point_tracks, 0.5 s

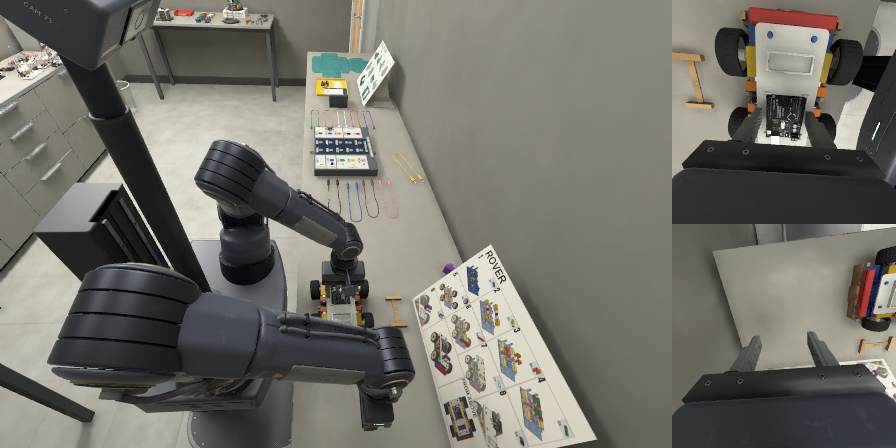R 60 345 593, -4 70 71, -3 -72 70, 66. L 14 197 881, -4 70 71, -100 0 -6, 62. Base. Camera 853, 4 -70 -71
0: (374.6, 381.2, 0.507)
1: (368.6, 428.3, 0.563)
2: (363.9, 378.0, 0.623)
10: (342.5, 266.6, 0.796)
11: (325.7, 292.1, 0.879)
12: (354.1, 291.6, 0.884)
base: (0.000, 0.000, 0.000)

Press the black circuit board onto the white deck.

0: (374.3, 381.1, 0.508)
1: (368.4, 428.2, 0.563)
2: (363.7, 378.0, 0.623)
10: (342.3, 262.7, 0.785)
11: (325.6, 288.6, 0.869)
12: (354.4, 288.0, 0.873)
